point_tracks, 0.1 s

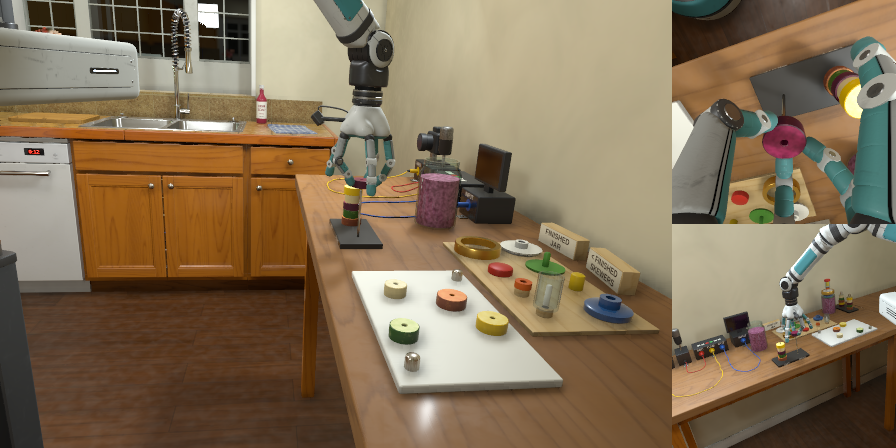R 52 -92 993, -6 95 30, 89 -8 44, 34, tips 0 -23 145, 90 -29 145, 14 21 146, -15 21 146, -90 -29 145. Camera 341, 5 -95 -30
0: (364.8, 119.3, 0.957)
1: (348.8, 179.1, 0.981)
2: (371.8, 177.9, 1.005)
3: (0.000, -0.023, 0.145)
4: (0.090, -0.029, 0.145)
5: (0.014, 0.021, 0.146)
6: (-0.015, 0.021, 0.146)
7: (-0.090, -0.029, 0.145)

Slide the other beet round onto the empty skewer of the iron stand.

0: (364.3, 123.4, 0.960)
1: (351.6, 182.8, 0.987)
2: (368.4, 181.9, 1.004)
3: (0.000, 0.008, 0.123)
5: (-0.003, -0.005, 0.126)
6: (0.004, -0.005, 0.126)
